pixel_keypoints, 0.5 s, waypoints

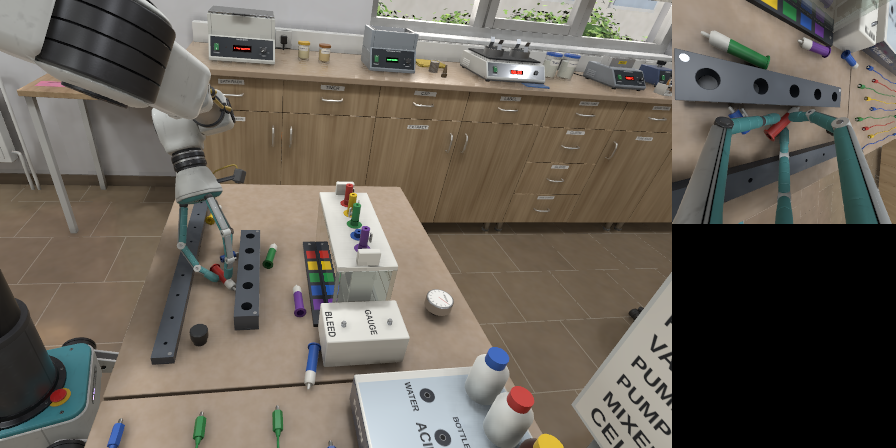R -214 93 742, 27 96 5, -28 13 -95, 16, tips 0 -13 199, 13 7 200, -13 8 200. Base. Camera 526, 10 -83 -55

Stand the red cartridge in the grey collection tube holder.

R368462478389553469383556489t500504499i496498499m505495498 B500500500
